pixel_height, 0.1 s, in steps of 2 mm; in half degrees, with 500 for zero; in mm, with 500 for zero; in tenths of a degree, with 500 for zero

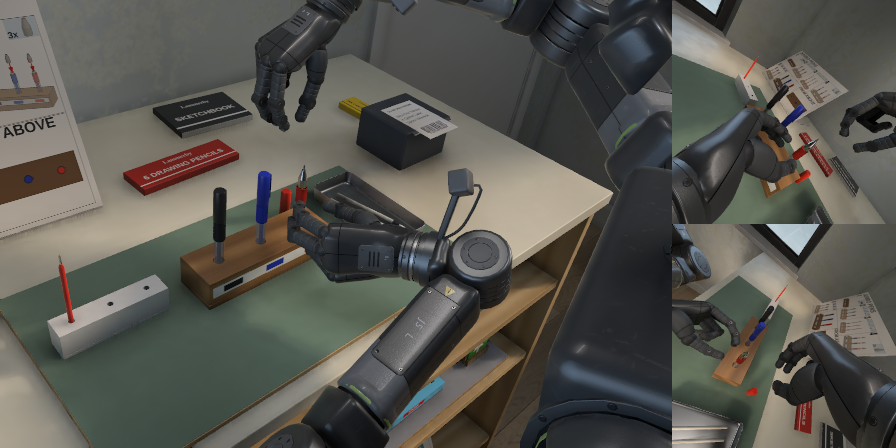R -13 397 756, 1 100 0, -78 0 -62, 18, tips 15 30 124, 24 63 125, 6 63 125, -10 40 66, -21 39 60. L 31 477 659, -48 21 85, 87 0 49, 26, tips 15 -26 125, 24 -67 126, 7 -67 126, -10 -40 66, -22 -39 59. Base. Camera 1376, 7 60 80, 99 -12 0

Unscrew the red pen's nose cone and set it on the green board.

R290115489500500500501t500500500i500500500m500500500r500500500l500500500 L312207449500500500497t500498500i500501500m500502500r500500500l500500500 B500500500
